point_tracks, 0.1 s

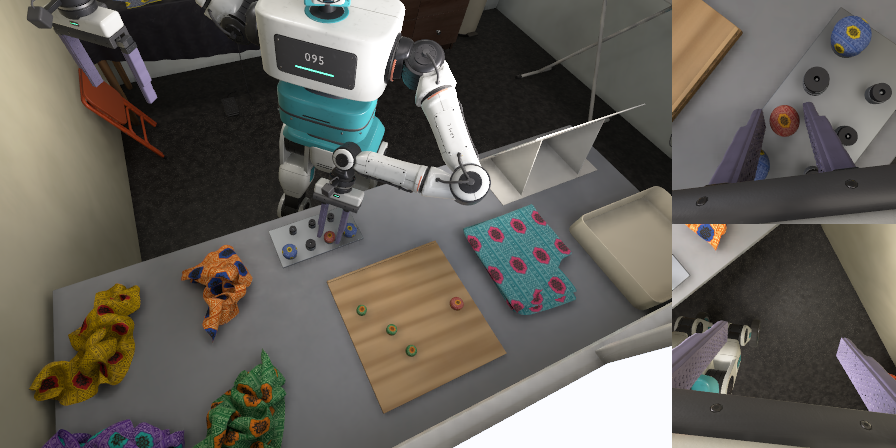R -466 -298 779, -4 52 85, -94 -31 14, 128. L -19 34 1053, -19 80 57, -93 -33 15, 45. Base. Camera 954, 5 -52 -85
0: (92.0, 32.6, 0.677)
1: (150.9, 95.1, 0.769)
2: (92.8, 77.6, 0.790)
10: (336.1, 200.7, 0.984)
11: (318.2, 230.9, 1.058)
12: (338.8, 238.3, 1.048)
base: (0.000, 0.000, 0.000)

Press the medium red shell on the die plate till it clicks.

0: (92.0, 32.4, 0.677)
1: (150.9, 94.9, 0.769)
2: (92.8, 77.5, 0.790)
10: (336.2, 199.0, 0.979)
11: (318.2, 229.6, 1.052)
12: (338.9, 237.0, 1.042)
